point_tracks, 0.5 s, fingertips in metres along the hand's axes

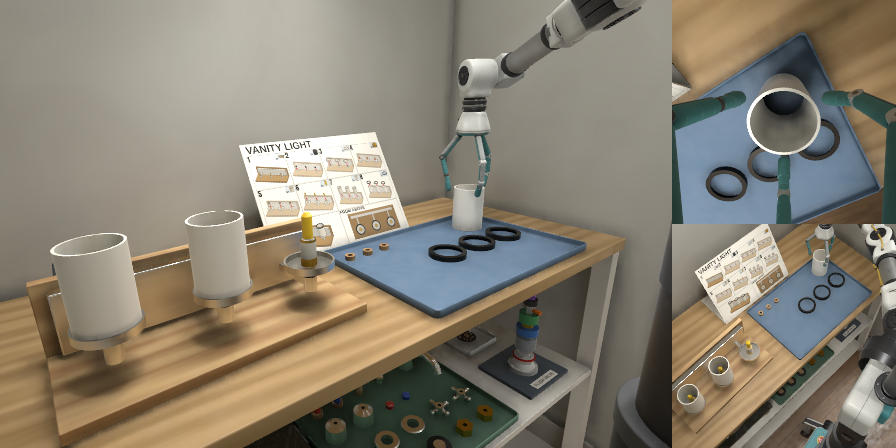R 365 -98 1116, 4 95 30, 90 10 -42, 94, tips 0 -54 199, 46 27 199, -47 27 199. Base. Camera 369, -3 -95 -30
0: (471.0, 142.8, 1.080)
1: (447.0, 186.0, 1.140)
2: (490.6, 188.4, 1.092)
3 thumb: (0.000, -0.054, 0.199)
4 index: (0.046, 0.027, 0.199)
5 middle: (-0.047, 0.027, 0.199)
base: (0.000, 0.000, 0.000)

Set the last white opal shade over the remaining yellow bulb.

0: (470.5, 151.1, 1.086)
1: (446.5, 193.6, 1.147)
2: (489.9, 196.5, 1.098)
